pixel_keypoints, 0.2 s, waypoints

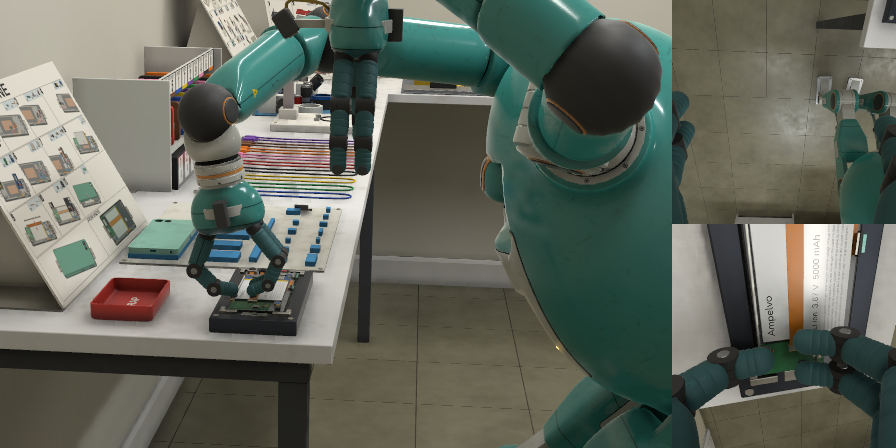R -115 90 1406, 17 95 25, 98 -14 -11, 12, tips 0 -15 129, 12 14 131, -12 14 130. L 20 -80 1106, -2 96 26, 9 -26 96, 126, tips 0 75 145, 12 -74 147, -12 -74 147. Base. Camera 1251, 2 -96 -26

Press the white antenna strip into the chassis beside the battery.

R391470500t500500500i500500500m500499500 L522195500 B500500500
